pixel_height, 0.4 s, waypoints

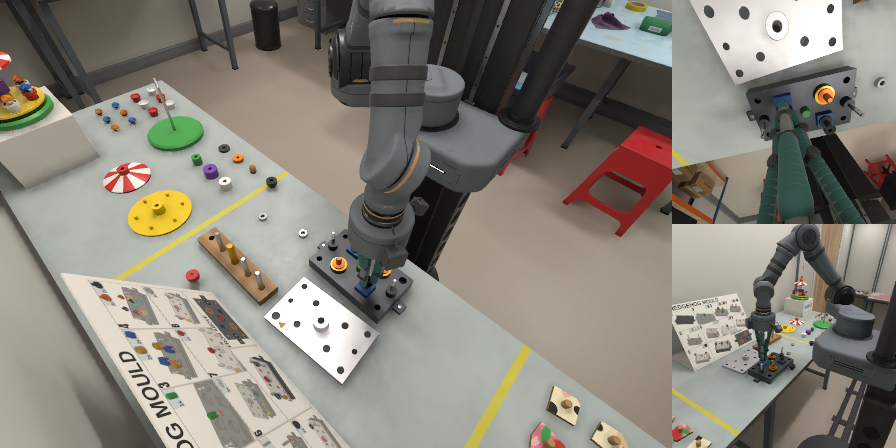R 82 578 335, -1 100 1, -98 -1 22, 10. Base. Camera 657, 3 78 63, 100 -3 0

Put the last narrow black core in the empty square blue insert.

R366278072499500499490
